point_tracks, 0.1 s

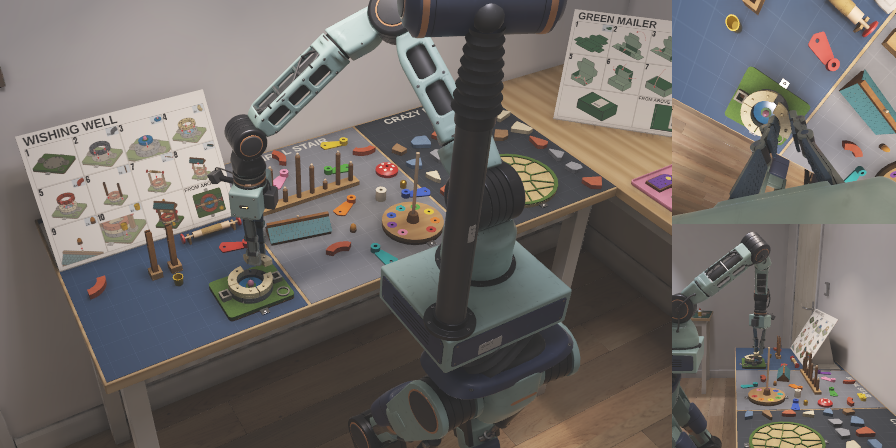R -165 58 1652, 1 78 62, 21 -61 76, 20. Base. Camera 1957, 0 -78 -62
0: (251.3, 204.9, 1.577)
1: (253.0, 257.0, 1.637)
2: (258.4, 244.9, 1.667)
base: (0.000, 0.000, 0.000)

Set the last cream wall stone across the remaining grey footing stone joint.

0: (250.3, 209.4, 1.584)
1: (252.6, 258.2, 1.651)
2: (255.5, 252.1, 1.666)
